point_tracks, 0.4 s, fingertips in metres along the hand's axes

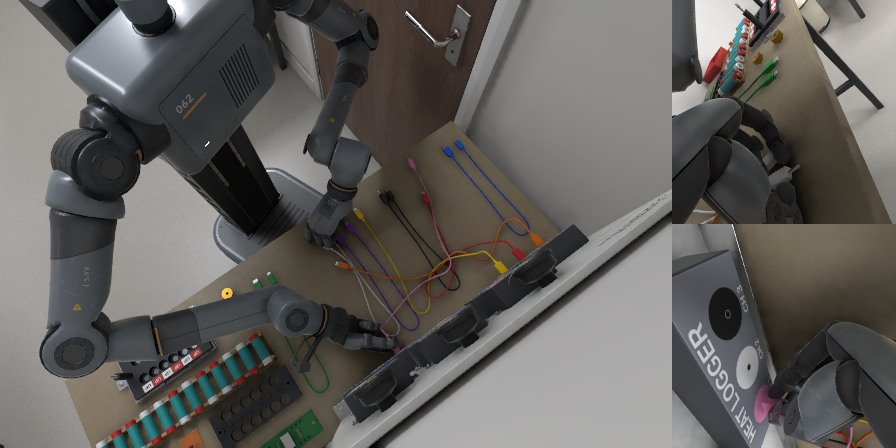R 109 246 810, 98 17 -12, 7 31 95, 2, tips 16 37 123, 24 55 126, 6 55 125, -14 43 56. L -18 26 958, 17 49 85, 67 -69 27, 8, tips 17 -29 107, 25 -64 109, 6 -44 75, -13 -40 67. Base. Camera 911, -8 -33 -94
0: (330.8, 332.3, 0.825)
1: (388.9, 344.0, 0.800)
2: (388.3, 344.3, 0.821)
3 thumb: (0.016, 0.037, 0.123)
4 index: (0.024, 0.055, 0.126)
5 middle: (0.006, 0.055, 0.125)
6 ring: (-0.014, 0.043, 0.056)
10: (317.4, 207.4, 0.855)
11: (331.5, 229.6, 0.962)
12: (323.6, 237.8, 0.954)
13 thumb: (0.017, -0.029, 0.107)
14 index: (0.025, -0.064, 0.109)
15 middle: (0.006, -0.044, 0.075)
16 ring: (-0.013, -0.040, 0.067)
base: (0.000, 0.000, 0.000)

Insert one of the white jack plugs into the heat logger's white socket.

0: (330.6, 331.4, 0.826)
1: (388.6, 342.9, 0.802)
2: (388.0, 343.2, 0.821)
3 thumb: (0.017, 0.035, 0.122)
4 index: (0.025, 0.063, 0.125)
5 middle: (0.006, 0.062, 0.124)
6 ring: (-0.014, 0.041, 0.063)
10: (317.5, 207.3, 0.856)
11: (330.6, 230.6, 0.961)
12: (324.7, 236.8, 0.956)
13 thumb: (0.017, -0.033, 0.108)
14 index: (0.025, -0.057, 0.109)
16 ring: (-0.013, -0.040, 0.066)
